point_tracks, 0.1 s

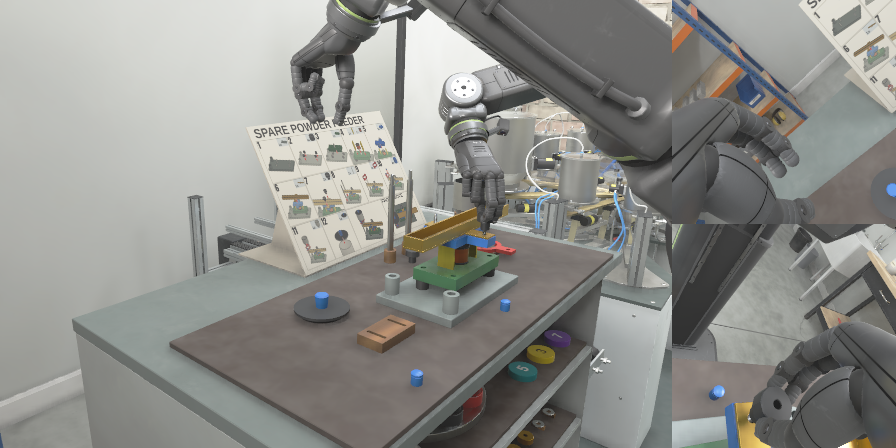R 238 -16 902, 1 97 24, 16 24 -96, 19, tips 14 24 104, 20 56 105, 5 54 105, -9 36 47, -18 35 42. L -11 -142 737, 0 96 29, 75 19 -64, 25, tips 13 -21 105, 20 -58 105, 5 -58 105, -8 -34 56, -18 -33 50. Base. Camera 397, 0 -96 -29
0: (488.5, 137.3, 0.873)
1: (479.2, 210.4, 0.921)
2: (489.1, 215.7, 0.883)
3: (0.014, 0.024, 0.104)
4: (0.020, 0.056, 0.105)
5: (0.005, 0.054, 0.105)
6: (-0.009, 0.036, 0.047)
7: (-0.018, 0.035, 0.042)
10: (325.7, 16.3, 0.702)
11: (339.3, 115.2, 0.722)
12: (314.0, 113.0, 0.751)
13: (0.013, -0.021, 0.105)
14: (0.020, -0.058, 0.105)
15: (0.005, -0.058, 0.105)
16: (-0.008, -0.034, 0.056)
17: (-0.018, -0.033, 0.050)
base: (0.000, 0.000, 0.000)

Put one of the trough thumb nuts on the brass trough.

0: (488.2, 140.3, 0.875)
1: (480.8, 214.0, 0.915)
2: (486.9, 217.3, 0.892)
3: (0.017, 0.051, 0.093)
4: (0.018, 0.040, 0.100)
5: (0.004, 0.043, 0.099)
6: (-0.009, 0.036, 0.046)
10: (325.7, 16.3, 0.702)
11: (339.4, 115.2, 0.722)
12: (313.9, 112.9, 0.751)
13: (0.013, -0.020, 0.104)
17: (-0.018, -0.033, 0.051)
